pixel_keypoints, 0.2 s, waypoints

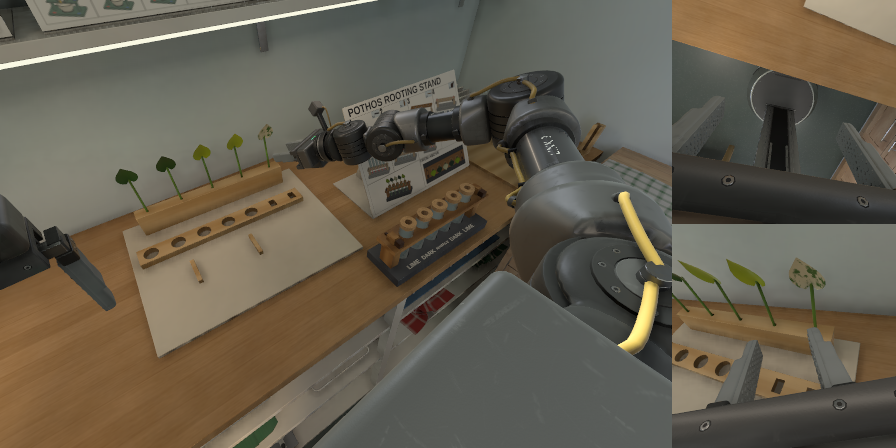R -128 -181 797, -80 -5 60, 49 -63 60, 46. L -270 97 278, 0 69 72, 77 -46 45, 110. Base. Head -40 46. Camera 1512, 0 -69 -72

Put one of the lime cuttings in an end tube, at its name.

R468385494427394502439381486 L099534498272602499115741499
